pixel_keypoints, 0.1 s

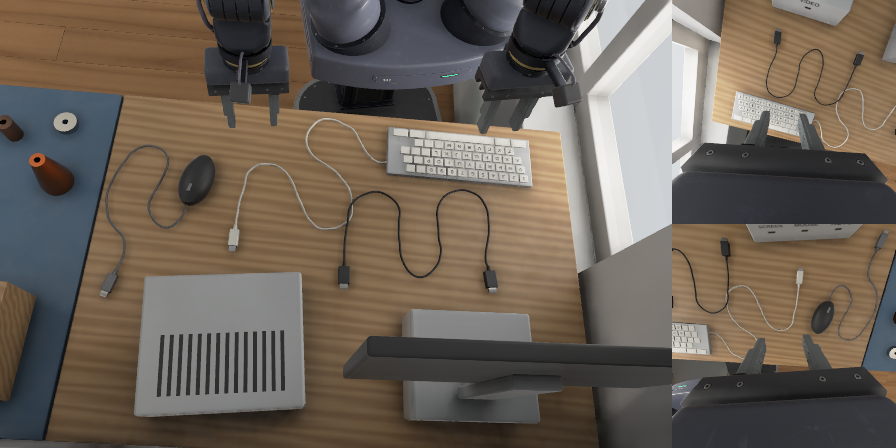R -128 -164 802, -7 49 87, -99 7 -12, 53. L 245 -152 782, -5 51 86, -99 10 -12, 40. Camera 1691, 8 -36 -93

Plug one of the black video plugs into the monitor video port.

R433293533455380521416381524 L687309553643400539679395539
